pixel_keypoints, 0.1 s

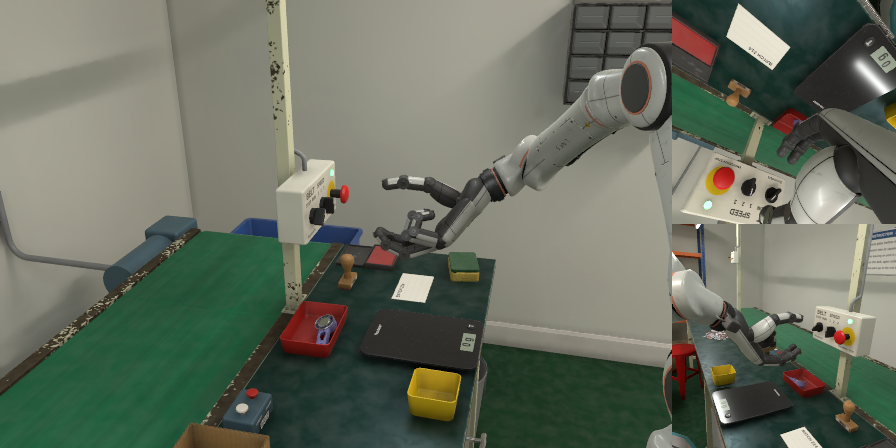R 102 -27 1263, -97 -16 16, -13 97 20, 76, tips 21 18 177, 34 115 178, 9 115 178, -14 57 94, -31 56 84. Camera 1464, -3 -92 -39

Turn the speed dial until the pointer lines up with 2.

done
